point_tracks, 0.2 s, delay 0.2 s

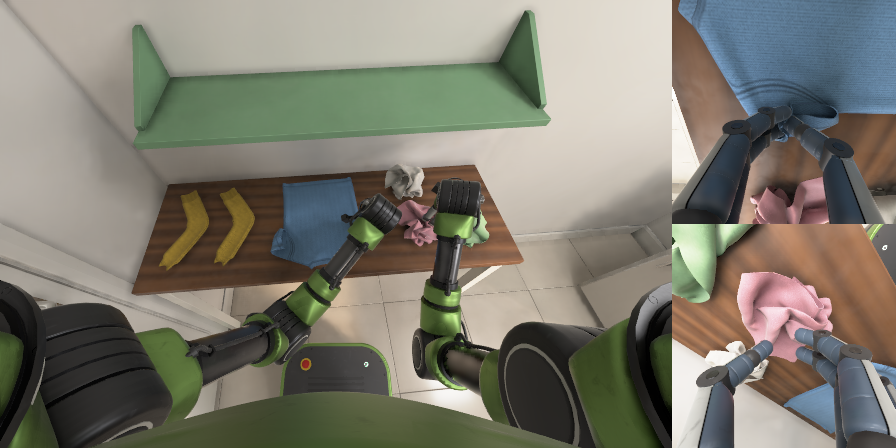R 291 -34 751, -1 33 94, -58 77 -28, 24, tips 0 -21 146, 12 20 147, -12 20 147. L 100 34 810, 0 52 85, -7 -85 52, 0, tips 0 7 146, 12 -1 147, -12 -4 148. Base. Camera 1531, 0 -52 -85
0: (449.8, 194.0, 0.638)
1: (435.4, 206.2, 0.758)
2: (428.5, 217.2, 0.745)
3: (0.000, -0.021, 0.146)
4: (0.012, 0.020, 0.147)
5: (-0.012, 0.020, 0.147)
10: (370.1, 212.8, 0.707)
11: (365.3, 230.7, 0.815)
12: (366.1, 236.1, 0.804)
13: (0.000, 0.007, 0.146)
14: (0.012, -0.001, 0.147)
15: (-0.012, -0.004, 0.148)
base: (0.000, 0.000, 0.000)

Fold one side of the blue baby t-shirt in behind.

0: (445.5, 193.6, 0.642)
1: (431.9, 205.7, 0.761)
2: (424.4, 216.3, 0.749)
10: (366.6, 215.2, 0.694)
11: (364.0, 229.7, 0.806)
12: (364.7, 235.4, 0.797)
13: (0.000, -0.019, 0.132)
14: (0.012, 0.018, 0.137)
15: (-0.012, 0.018, 0.136)
